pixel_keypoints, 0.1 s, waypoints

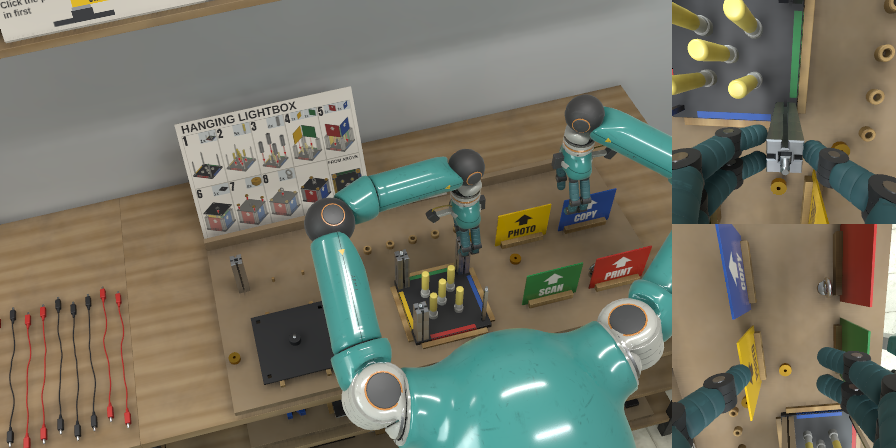R 487 -59 1720, 8 63 77, 19 75 -63, 50, tips 0 -34 146, 12 33 147, -12 33 147. L 277 38 1772, 10 63 77, -22 -74 64, 25, tips 0 22 145, 12 -20 146, -12 -20 147. Base. Camera 1549, -8 -63 -77

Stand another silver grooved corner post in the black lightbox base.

R737397500723440499734473501t500501500i500500500m500500500 L627465494623506495629533493t500503500i500497500m500497500 B500500500
